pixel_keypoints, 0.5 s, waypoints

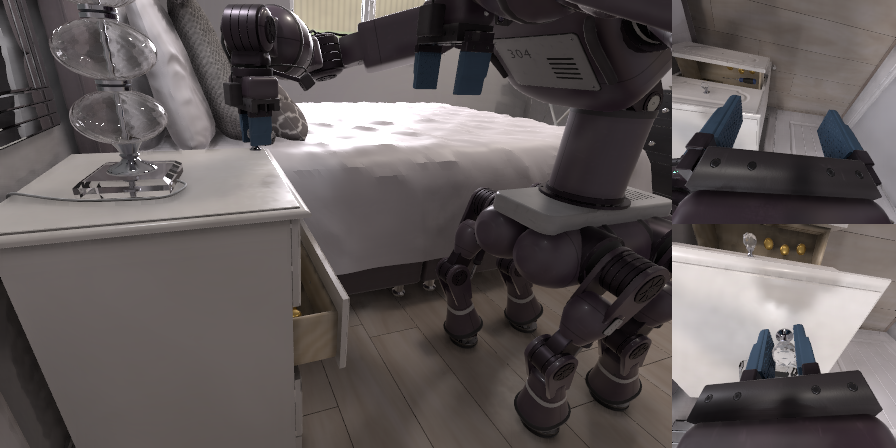R -147 -161 639, -3 90 43, 59 36 -72, 25. L 157 -202 497, -3 91 42, 31 41 -86, 94. Camera 590, 3 -91 -42

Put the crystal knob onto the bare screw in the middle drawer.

R446264514438366499443370529 L622143501623292538593287469
